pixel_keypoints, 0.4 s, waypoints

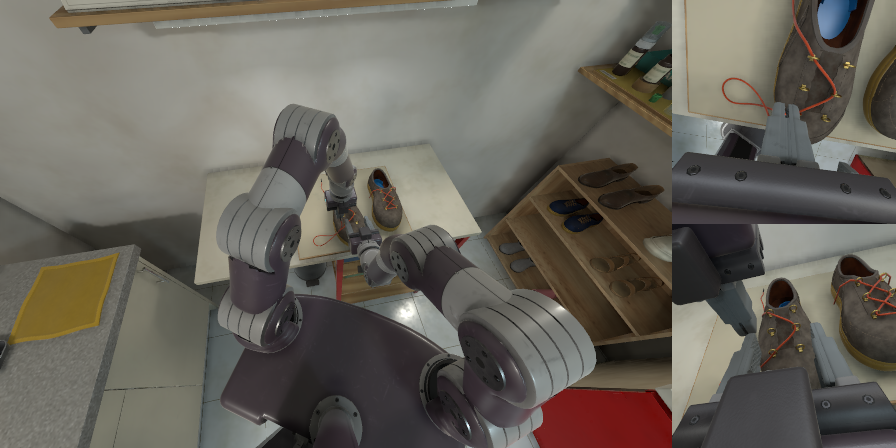R 71 -5 826, -19 -62 76, 98 -16 12, 56. L 12 -37 853, -2 44 90, 98 -19 11, 2. Base. Camera 1748, 0 -54 -84

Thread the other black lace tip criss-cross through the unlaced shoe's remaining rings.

R523533512503499511523494511 L514456498512483497509484499 B500500500
